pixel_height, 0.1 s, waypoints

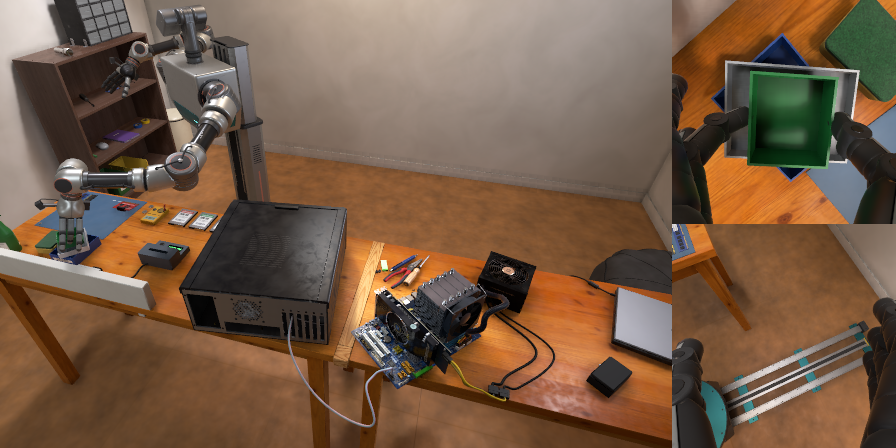R -1069 666 1965, -47 66 -58, -79 -2 61, 126, tips 0 -75 145, 23 74 147, 0 74 147, -23 74 147. L -913 860 1091, -32 93 -18, -51 -1 86, 59, tips 0 45 145, 23 -78 145, 0 -32 146, -23 -78 145. Base. Camera 944, 0 60 80, 100 0 0

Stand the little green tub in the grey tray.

R115091277500500500500t500500500i500500500m500500500r500500500 L069236074500500499485t500491499i500500500m500512498r500500500 B500500500
